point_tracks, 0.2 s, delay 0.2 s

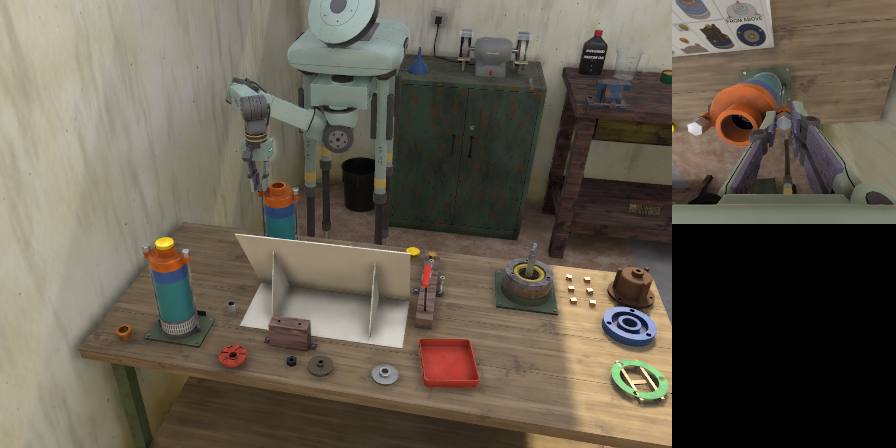R -231 -121 1801, 0 85 53, -96 -15 24, 17. Base. Camera 1142, 0 -85 -53
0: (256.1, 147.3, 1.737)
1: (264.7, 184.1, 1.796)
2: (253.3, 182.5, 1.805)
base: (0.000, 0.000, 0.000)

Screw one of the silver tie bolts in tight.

0: (255.3, 147.0, 1.739)
1: (259.9, 185.0, 1.792)
2: (256.8, 181.1, 1.813)
